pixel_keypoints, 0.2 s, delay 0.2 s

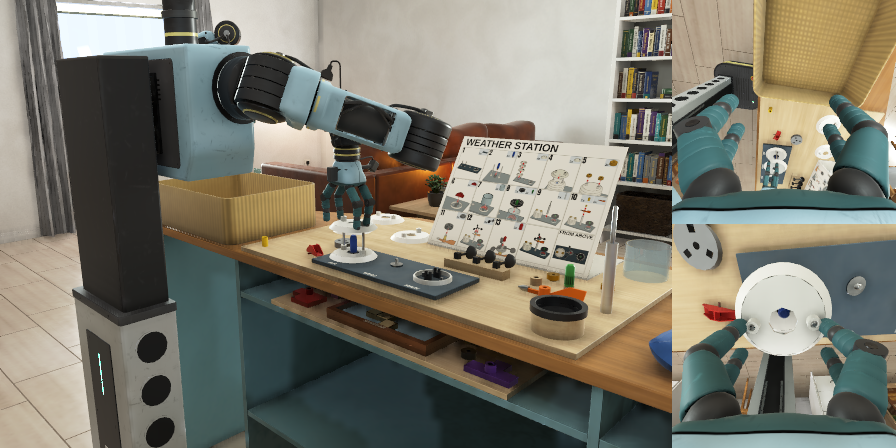R 26 -13 1376, 1 97 24, 64 18 -74, 72, tips 19 -45 132, 19 43 131, -19 52 131, -19 -51 131. L -279 -281 1631, 2 97 24, 62 -20 76, 94, tips 19 55 131, 19 -55 131, -19 -55 131, -19 55 131. Base. Camera 1292, -2 -97 -23

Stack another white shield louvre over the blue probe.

R510414500499488496522496505t500510500i500483499 L394275500413341502379346498t500500500i500500500m500499500r500501500 B500500500
